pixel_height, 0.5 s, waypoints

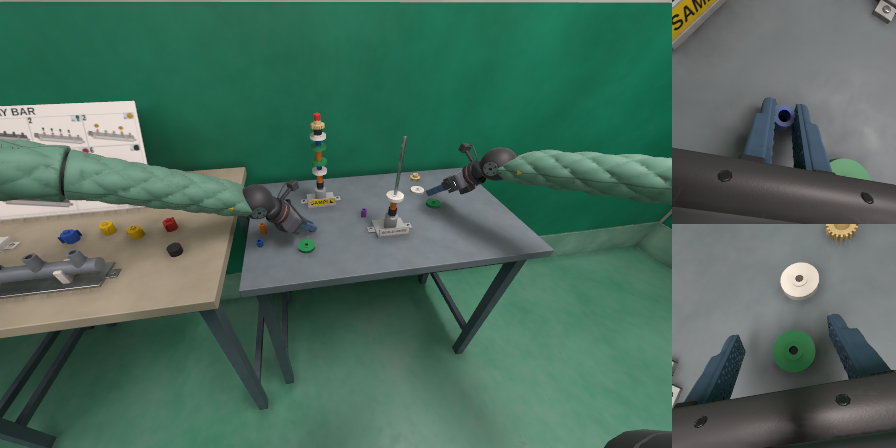R 349 472 759, -43 71 56, 79 0 61, 76. L -80 527 623, 60 71 38, 54 0 -84, 16. Camera 546, 0 64 77, 100 0 0

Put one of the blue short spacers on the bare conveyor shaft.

R437187074 L318206093500502500491
